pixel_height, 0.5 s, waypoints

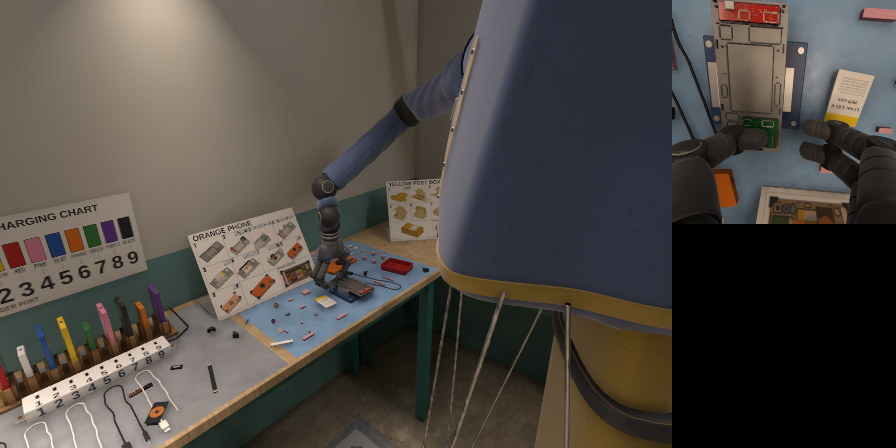R -42 644 1177, 0 100 1, -72 1 -69, 39, tips 0 -31 155, 15 30 160, -15 30 160. Base. Camera 676, -2 33 94, 100 5 0

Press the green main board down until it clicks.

R332281037499500501502t500498506i500500500m500500500 B500500500
